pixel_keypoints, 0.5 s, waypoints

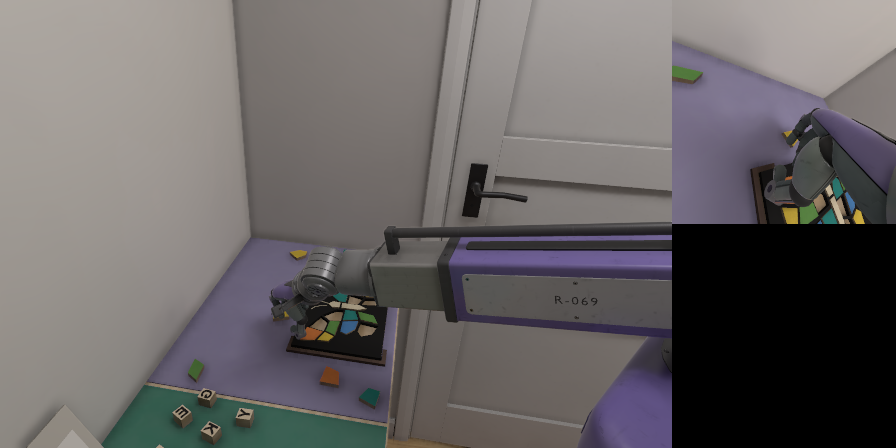R -96 209 893, 0 86 52, -60 -41 69, 16, tips 17 23 104, 17 73 105, 7 36 86, -9 32 78, -18 32 69. Base. Camera 650, 2 -88 -47

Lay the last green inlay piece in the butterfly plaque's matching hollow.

R375618439392695447372688431t499499500i500500500m500500500r500500500l500500500 B500500500
